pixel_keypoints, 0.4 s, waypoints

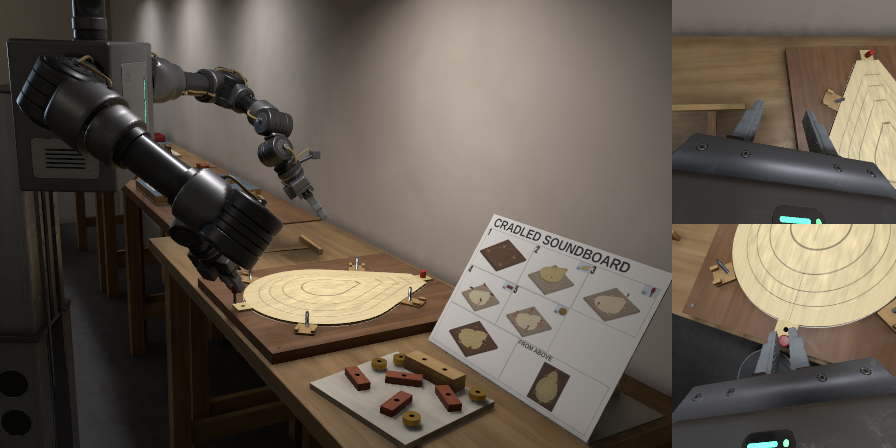R -219 133 1448, 30 64 71, 84 17 -51, 14. L -44 -36 1845, 57 76 32, 20 26 -95, 56. Base. Camera 593, 4 -97 -26

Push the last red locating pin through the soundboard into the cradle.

R384537516403586512410589517 L458429500 B500500500
